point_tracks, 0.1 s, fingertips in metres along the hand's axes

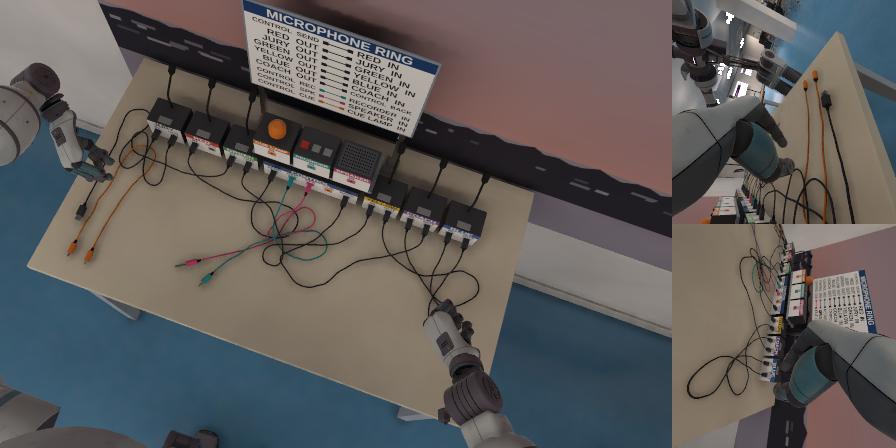R 272 210 1289, 49 -19 85, -65 -73 21, 11, tips 21 35 153, 23 80 155, 9 54 92. L -589 -144 1489, 54 33 77, -13 -88 46, 11, tips 21 -36 153, 23 -81 155, 9 -54 93. Base. Camera 1477, 7 -34 -94
0: (439.5, 336.9, 1.187)
1: (462.5, 323.1, 1.286)
2: (452.7, 312.4, 1.292)
3 thumb: (0.021, 0.035, 0.153)
4 index: (0.023, 0.080, 0.155)
5 middle: (0.009, 0.054, 0.092)
10: (63.4, 146.8, 1.396)
11: (106.0, 161.8, 1.496)
12: (105.4, 172.0, 1.481)
13 thumb: (0.021, -0.036, 0.153)
14 index: (0.023, -0.081, 0.155)
15 middle: (0.009, -0.054, 0.093)
base: (0.000, 0.000, 0.000)

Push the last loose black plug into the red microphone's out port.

0: (439.5, 336.9, 1.187)
1: (462.4, 322.9, 1.286)
2: (452.7, 312.4, 1.292)
3 thumb: (0.021, 0.036, 0.153)
10: (59.6, 146.8, 1.394)
11: (101.7, 166.7, 1.490)
12: (98.7, 176.8, 1.475)
13 thumb: (0.022, -0.036, 0.153)
